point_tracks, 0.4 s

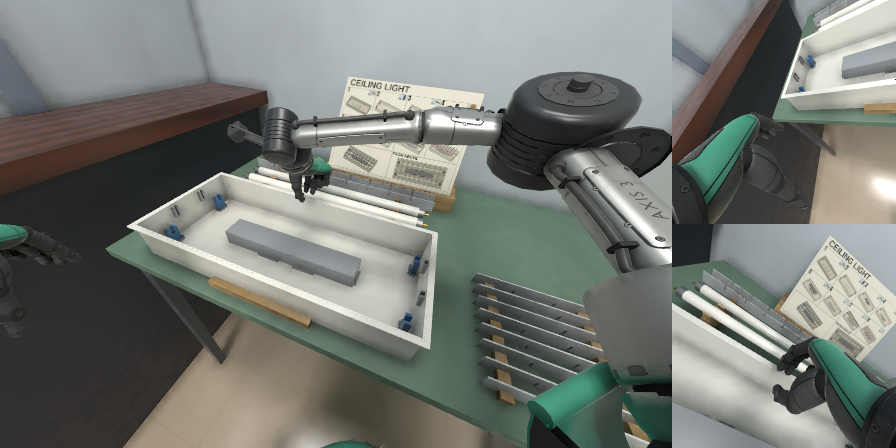R -76 -73 551, -9 67 74, 38 -66 65, 22, tips 16 31 122, 23 67 124, 6 69 124, -10 40 65, -21 39 59. L -410 89 316, -6 76 65, 32 63 -71, 96, tips 15 12 123, 21 -106 124, 4 -106 125, -13 -107 122, -28 -104 102. Base. Head -19 31. Camera 437, 6 -76 -65
0: (303.9, 148.5, 0.463)
1: (300.2, 198.1, 0.537)
2: (308.2, 188.4, 0.565)
3: (0.016, 0.031, 0.122)
4: (0.023, 0.067, 0.124)
5: (0.006, 0.069, 0.124)
6: (-0.010, 0.040, 0.065)
7: (-0.021, 0.039, 0.059)
10: (-44.4, 221.1, 0.238)
11: (16.3, 325.3, 0.275)
12: (66.1, 255.9, 0.357)
13: (0.015, 0.012, 0.123)
14: (0.021, -0.106, 0.124)
15: (0.004, -0.106, 0.125)
16: (-0.013, -0.107, 0.122)
17: (-0.028, -0.104, 0.102)
base: (0.000, 0.000, 0.000)
head: (-0.332, 0.542)

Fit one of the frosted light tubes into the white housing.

0: (315.3, 141.3, 0.521)
1: (314.4, 187.7, 0.598)
2: (322.8, 175.3, 0.630)
3: (0.015, 0.021, 0.124)
4: (0.024, 0.071, 0.125)
5: (0.006, 0.072, 0.125)
6: (-0.010, 0.040, 0.066)
7: (-0.021, 0.039, 0.060)
10: (-44.8, 221.1, 0.237)
11: (16.0, 325.4, 0.274)
12: (66.0, 255.9, 0.356)
